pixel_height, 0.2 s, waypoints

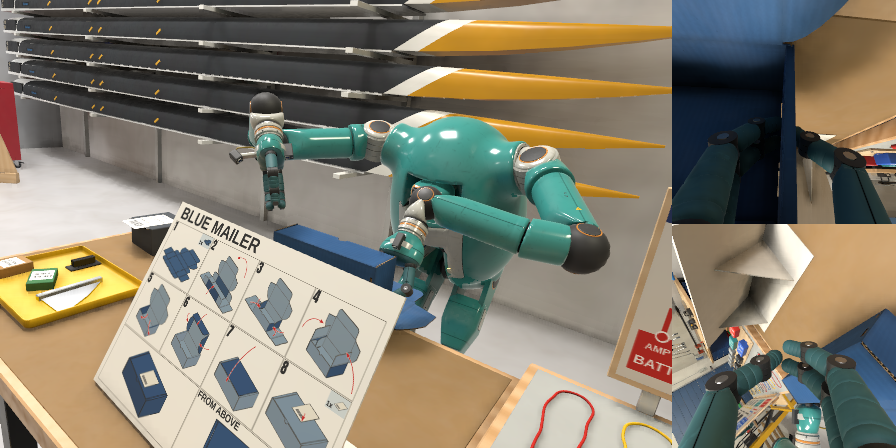R -96 226 844, 22 69 -69, -1 71 71, 0, tips 0 -10 144, 12 7 146, -12 4 146. L 118 383 776, -40 72 -57, 81 -1 -58, 4, tips 0 12 144, 12 -8 144, -12 -9 144. Base. Camera 465, 3 29 96, 99 -10 0

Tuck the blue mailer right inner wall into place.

R256192250508489504500t500499501i500500501m500501500 L377300081501500499496t500482491i500514493m500509496
